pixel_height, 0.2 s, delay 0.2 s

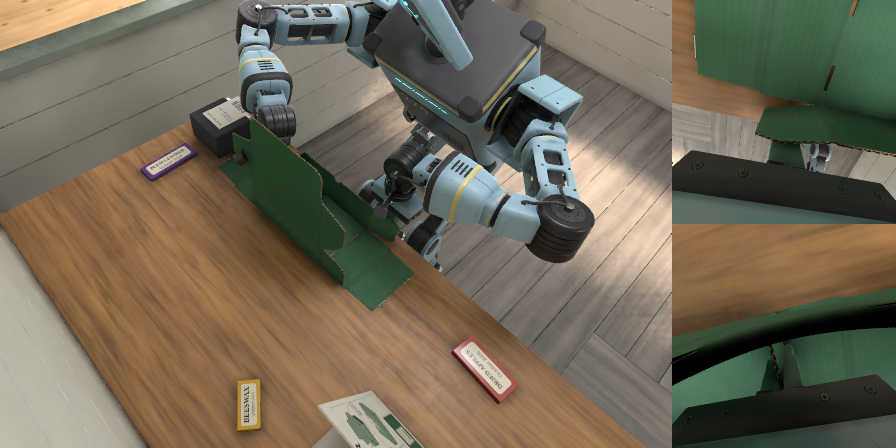R -96 923 773, -8 99 -8, -69 0 73, 2. L 192 911 672, 0 100 -1, -69 1 73, 0. Base. Camera 939, 6 81 59, 100 -7 0

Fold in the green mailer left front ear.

R270194000502500497498 L361238028502500498500 B500500500
